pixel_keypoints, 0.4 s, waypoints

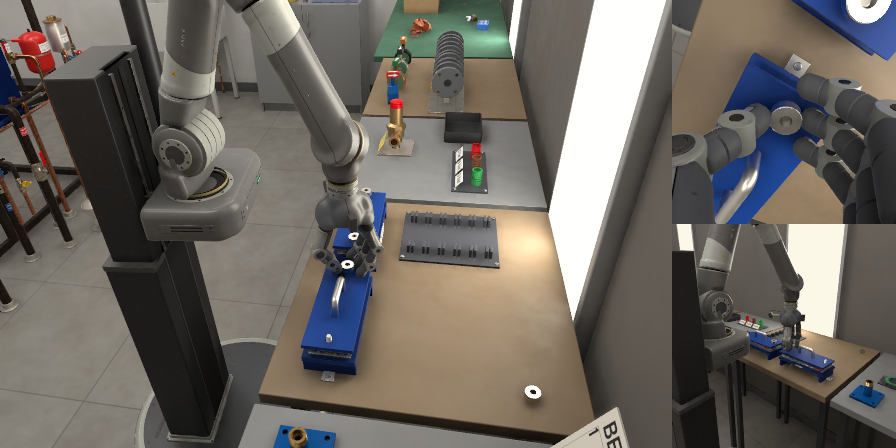R 22 80 1103, 6 82 57, 96 -21 21, 24, tips 0 -23 176, 30 19 177, 0 24 178, -30 20 177. Base. Camera 1647, -5 -82 -58

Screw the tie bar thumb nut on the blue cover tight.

R507484501504552511515558492t500508498i500499500m500492498r500499500 B500500500
